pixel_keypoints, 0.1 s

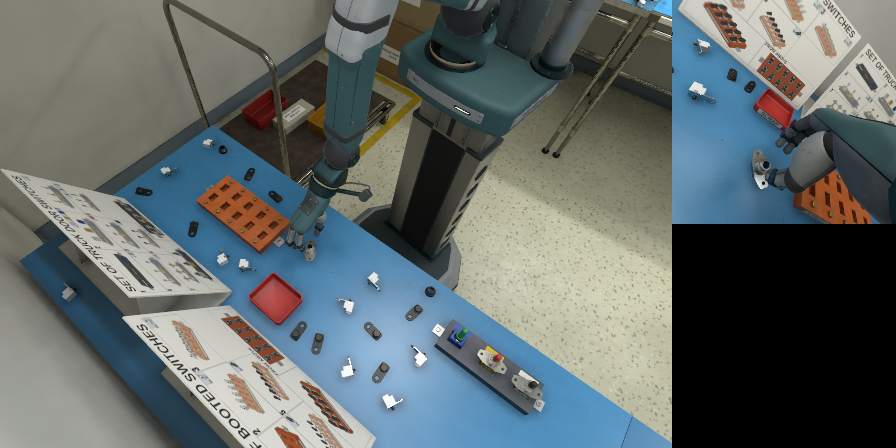R -64 35 927, -2 53 85, -73 57 -38, 34, tips 15 22 124, 24 72 125, 6 72 125. Base. Camera 870, 2 -53 -85

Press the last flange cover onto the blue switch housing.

R471486523482515522464538519t500500500i500500500m500500500 B500500500
